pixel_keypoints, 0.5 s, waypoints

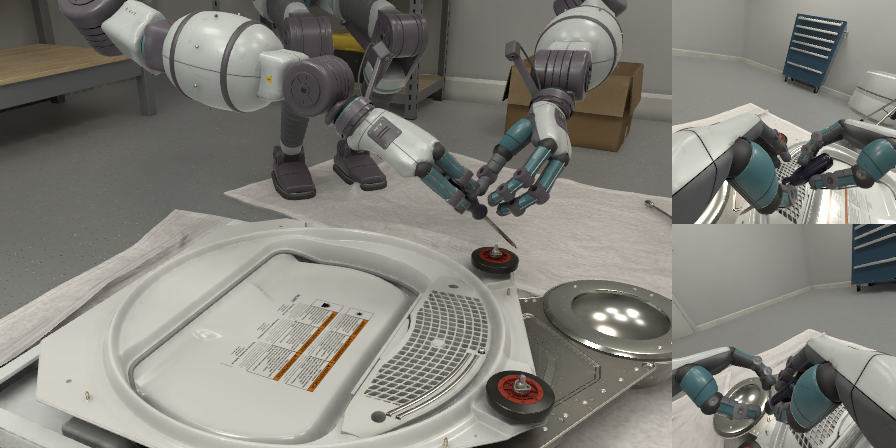R 175 -47 887, 68 55 48, 30 39 -87, 14, tips 21 40 153, 34 75 154, 8 73 154. L 231 -47 902, -69 72 10, -29 -40 87, 38, tips 22 -30 153, 34 -87 155, 9 -88 154. Camera 600, 0 -91 -41

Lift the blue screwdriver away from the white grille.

R568374500616446493622453507t502519494i496487495m501493498 L697383505631462503649482507t500498500i500502500m500502500
